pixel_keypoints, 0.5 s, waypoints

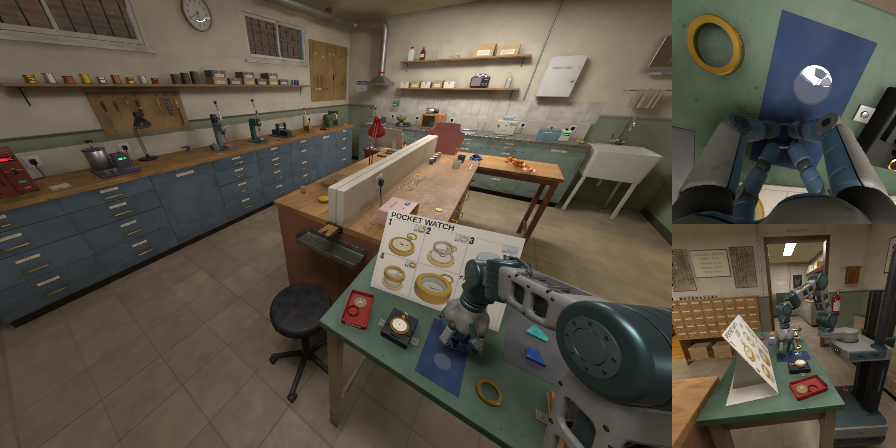R 350 341 660, 0 85 52, -43 -47 77, 22, tips 0 -20 156, 20 0 155, 0 21 156, -21 0 155. Base. Camera 658, 0 -85 -52

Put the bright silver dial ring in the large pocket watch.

R632617466623664478615652461t500506497i489500495m500488495r511500495
